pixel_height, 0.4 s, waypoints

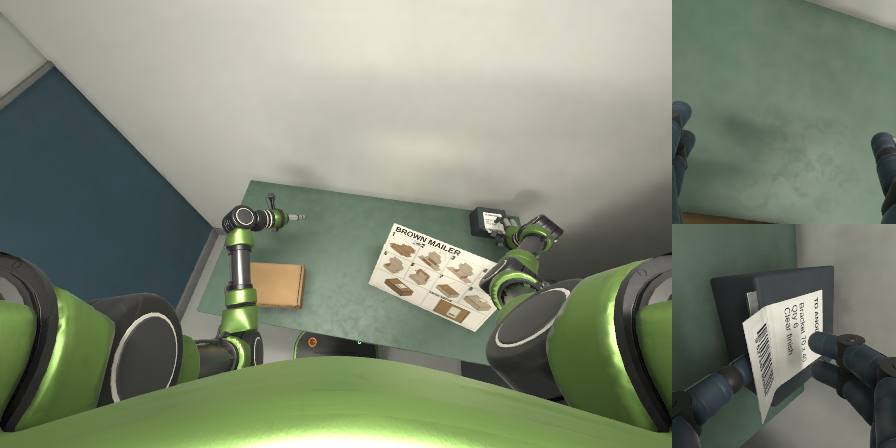R 657 882 446, 12 69 71, 11 -72 69, 33, tips 0 -24 144, 12 26 146, -12 27 146. L -198 795 447, 3 86 51, 100 -5 3, 126, tips 0 75 145, 12 -74 147, -12 -74 147. Base. Head 0 62. Camera 981, 0 88 47, 100 0 0

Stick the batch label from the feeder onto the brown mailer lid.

R497229095500499501491t500504501i500495501m500495501 L282217186499500500500t500500500i500501500m500500500 B501499500
